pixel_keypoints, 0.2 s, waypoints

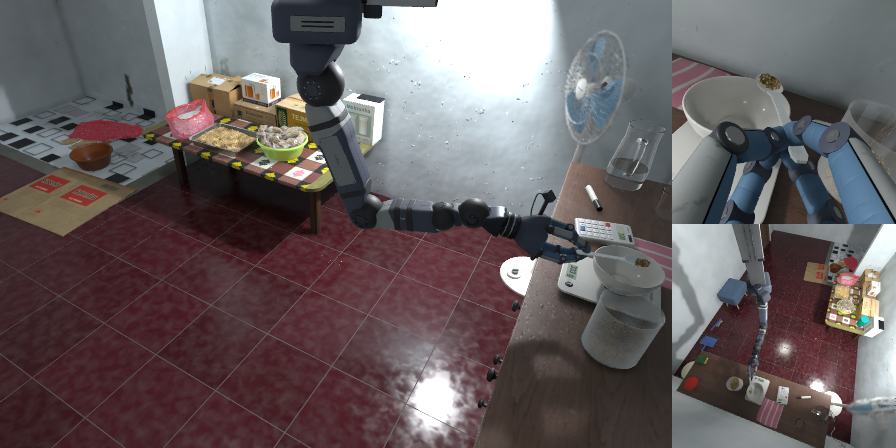R 556 58 1011, 93 33 -18, -37 86 -34, 0, tips 0 -3 143, 7 0 145, -4 6 145, -9 -1 145. Base. Camera 1172, 2 -81 -59

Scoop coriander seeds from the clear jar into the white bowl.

R694508513746530519744542519t500525479i466508472m503458454r540502463 B500500500
